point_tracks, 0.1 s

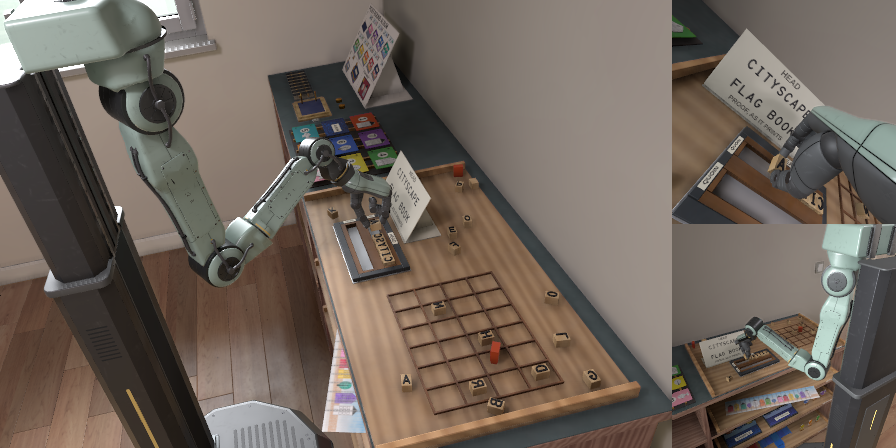R 102 -10 1525, 14 85 51, 97 -21 10, 12, tips 19 34 148, 21 76 150, 8 54 75, -13 52 67. Base. Camera 1802, -12 -80 -58
0: (369.2, 178.3, 1.464)
1: (368.2, 220.4, 1.524)
2: (379.9, 217.8, 1.527)
3: (0.019, 0.034, 0.148)
4: (0.021, 0.076, 0.150)
5: (0.008, 0.054, 0.075)
6: (-0.013, 0.052, 0.067)
base: (0.000, 0.000, 0.000)

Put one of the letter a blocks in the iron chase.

0: (369.8, 179.9, 1.467)
1: (370.9, 221.4, 1.527)
2: (378.3, 219.8, 1.529)
3: (0.021, 0.046, 0.145)
4: (0.023, 0.064, 0.146)
